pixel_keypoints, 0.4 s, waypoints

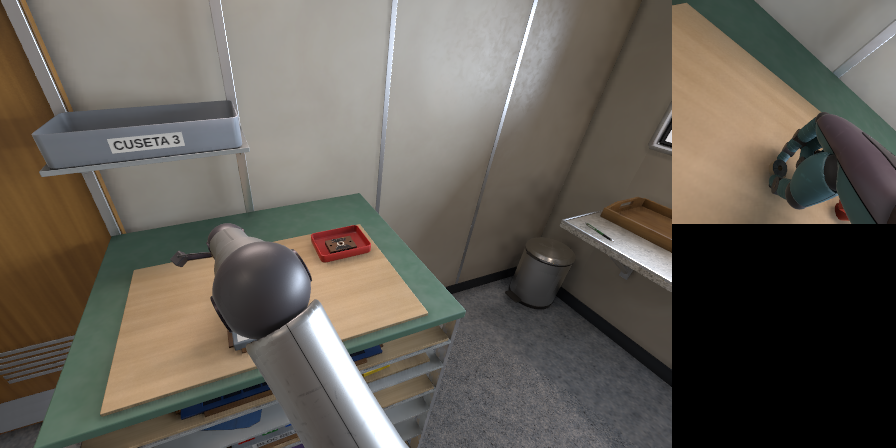R -273 154 855, 0 84 55, -34 -51 79, 6, tips 15 31 124, 16 62 125, 6 44 69, -10 40 61, -21 39 56. Base. Camera 625, 0 -84 -55

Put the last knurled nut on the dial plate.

R386518479395578484395572477t501512497i502489496m500500496r500500497l500501497 B500500500
